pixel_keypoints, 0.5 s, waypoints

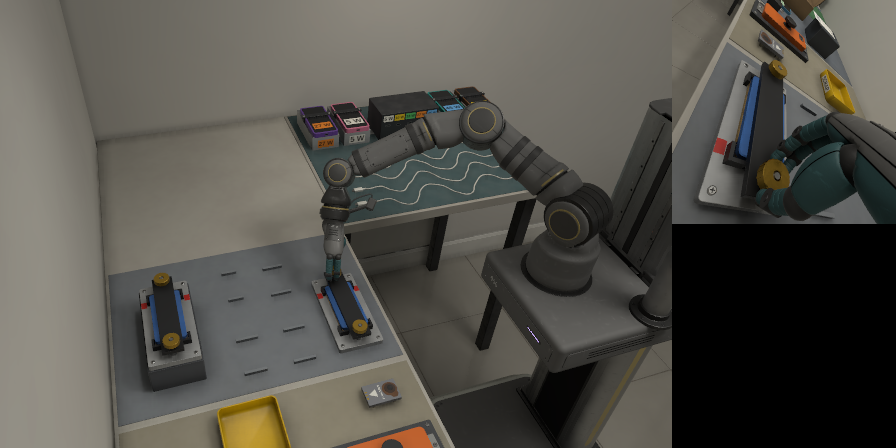R -4 103 1336, -4 77 63, -15 62 -77, 24, tips 13 20 105, 20 57 105, 5 57 105. Base. Camera 988, 4 -77 -64

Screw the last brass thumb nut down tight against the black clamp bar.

R500506500500563494494573506t505538481i497478492m499481490 B500500500
